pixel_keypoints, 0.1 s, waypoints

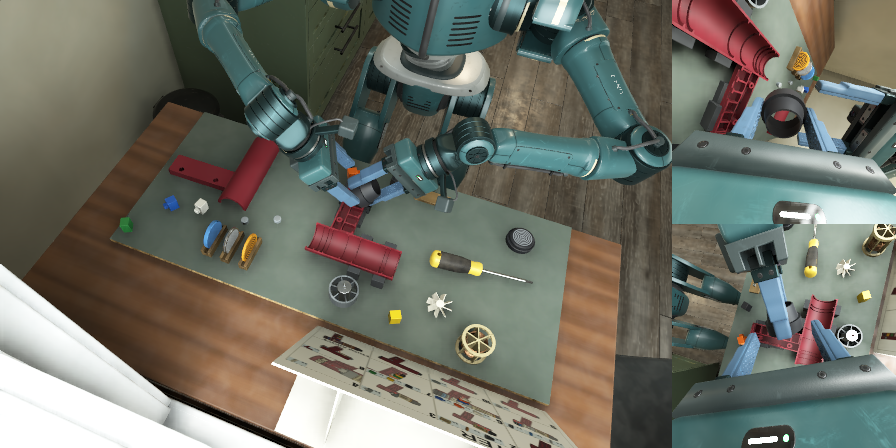R 23 -77 823, 56 40 73, 8 85 -52, 73. L 52 -61 851, -83 35 44, -56 -41 -72, 56. Base. Camera 839, 3 -53 -85

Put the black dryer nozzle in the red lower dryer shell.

R481393526517414523522475523 L586409498517436503537462497 B500500500
